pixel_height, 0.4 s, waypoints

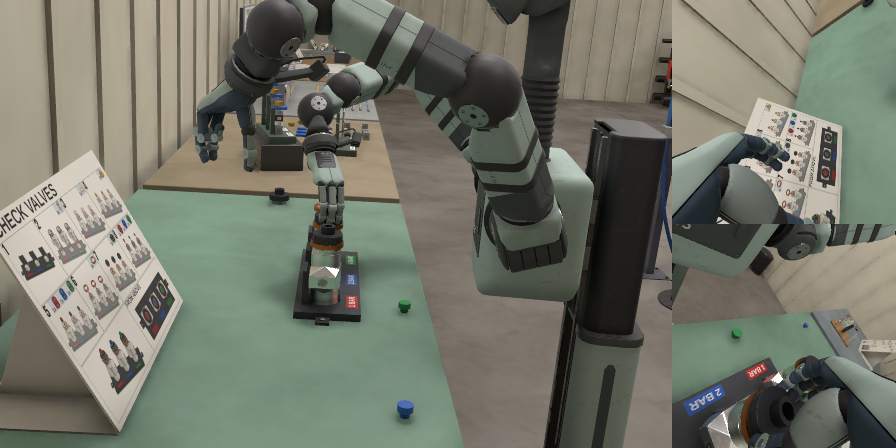R 12 409 1401, 0 100 1, 26 1 -97, 46, tips 13 11 105, 18 68 105, 3 69 105, -10 64 102. L -133 232 1045, 1 100 0, 76 -1 -65, 66, tips 13 0 105, 20 -79 106, 5 -78 106, -8 -34 55. Base. Camera 547, 2 29 96, 100 -5 0

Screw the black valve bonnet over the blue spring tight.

R328215138500597501486t501511499i500493499m500495499r500500500 L227157315500500500499t500500500i500500500m500500500r500500500 B500500500
